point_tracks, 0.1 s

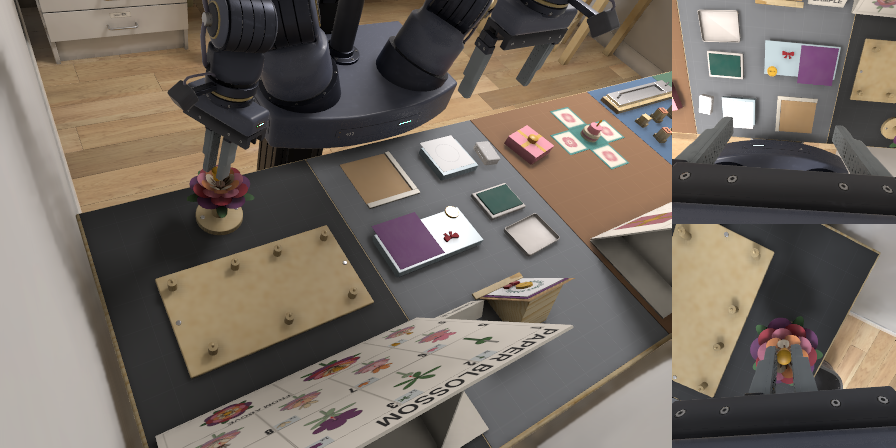R -182 -87 727, -30 72 63, -84 -51 19, 15. L 238 -210 704, -20 60 77, -86 27 -43, 110. Base. Camera 677, 20 -61 -77
0: (228.1, 96.0, 0.652)
1: (224.8, 171.4, 0.724)
2: (206.6, 160.2, 0.731)
10: (539.1, 2.5, 0.612)
11: (463.4, 87.0, 0.676)
12: (526.6, 74.6, 0.732)
base: (0.000, 0.000, 0.000)

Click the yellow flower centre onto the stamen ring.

0: (230.9, 96.0, 0.659)
1: (223.5, 168.3, 0.732)
2: (213.1, 161.9, 0.736)
10: (539.2, 2.4, 0.612)
11: (463.5, 87.0, 0.677)
12: (526.6, 74.5, 0.732)
